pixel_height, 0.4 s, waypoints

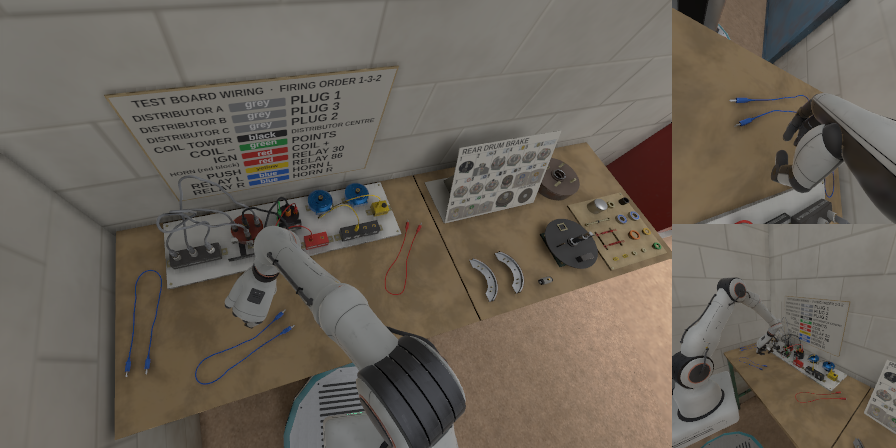R -134 914 189, -22 94 28, -29 21 -93, 10, tips 24 45 155, 25 89 157, 9 62 105, -14 57 94, -31 56 84. Base. Camera 989, 10 89 44, 99 -11 0

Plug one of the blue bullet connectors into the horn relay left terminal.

R262307060488460464499t500499500i500499500m500500500r500500499l501500500
